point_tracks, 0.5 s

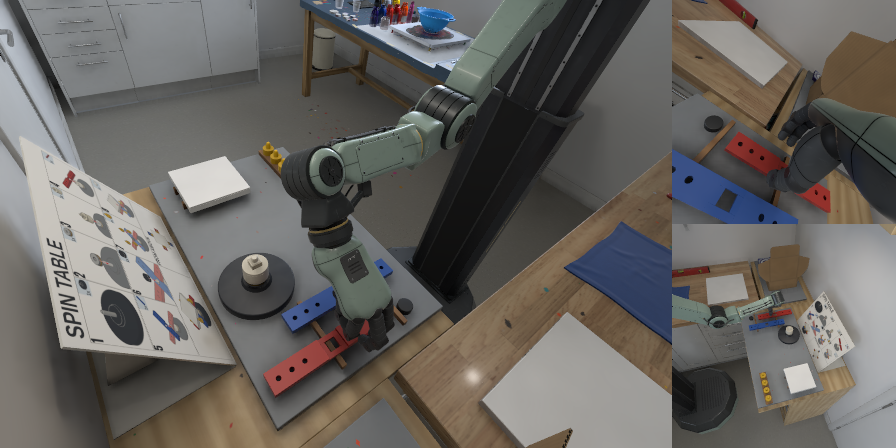R 33 159 570, -10 69 71, 59 62 -52, 54, tips 20 19 149, 31 93 150, 8 93 150, -13 48 80. Base. Camera 606, 11 -69 -71
0: (366.3, 275.5, 0.485)
1: (341.5, 300.3, 0.590)
2: (368.5, 333.5, 0.551)
3: (0.020, 0.019, 0.149)
4: (0.031, 0.093, 0.150)
5: (0.008, 0.093, 0.150)
6: (-0.013, 0.048, 0.080)
base: (0.000, 0.000, 0.000)

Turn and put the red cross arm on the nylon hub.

0: (362.5, 284.5, 0.504)
1: (338.9, 307.1, 0.608)
2: (364.8, 339.8, 0.570)
